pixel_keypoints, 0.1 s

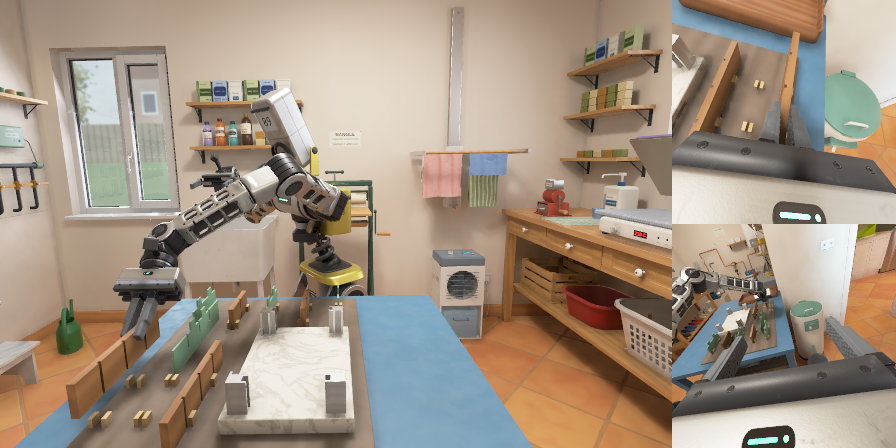R -462 -139 1331, -7 33 -94, -100 1 8, 110. L -354 189 639, 1 75 -67, -100 2 0, 11. Base. Camera 403, -2 -99 -17

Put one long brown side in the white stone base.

R385431500 L342557515317639515329638515 B500500500
